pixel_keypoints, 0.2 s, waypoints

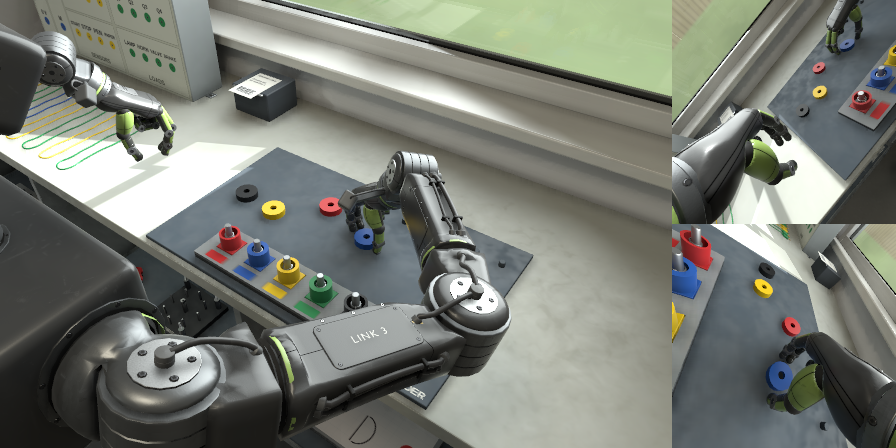R 56 21 1028, 2 77 64, -46 -56 69, 58, tips 15 10 124, 24 83 126, 7 83 126, -10 40 66, -22 40 59. L -340 -135 1019, 2 77 64, -84 36 -40, 31, tips 15 -24 124, 24 -70 125, 6 -70 125, -10 -40 66, -21 -39 60. Base. Camera 709, -2 -76 -65

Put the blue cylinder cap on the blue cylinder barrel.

R530437500539533502520500498t500505500i500495500m500495500r500500500l500500500 L299299500301395500328383500t500500500m500500500r500500499l500499499 B500500500
